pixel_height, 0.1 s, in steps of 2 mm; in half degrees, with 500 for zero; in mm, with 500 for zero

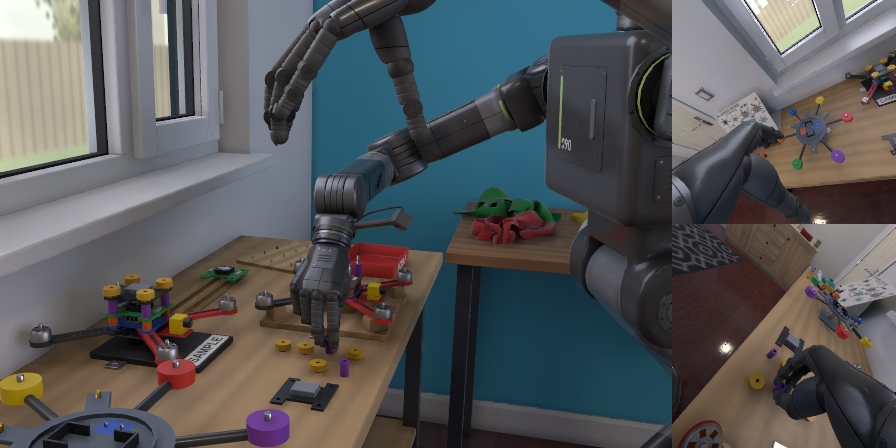R -2 407 973, 0 100 0, -27 0 -96, 0, tips 16 39 123, 25 57 125, 5 50 123, -10 43 56, -22 42 51. L 13 58 595, 0 100 0, 100 0 8, 96, tips 15 12 123, 21 -106 124, 4 -106 125, -13 -107 122, -28 -104 102. Camera 1194, 0 23 97, 100 -2 0

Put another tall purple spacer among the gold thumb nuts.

R329342390500500500500t500507499i498492497m501502501r500499500l501500500 L349127568500500500500
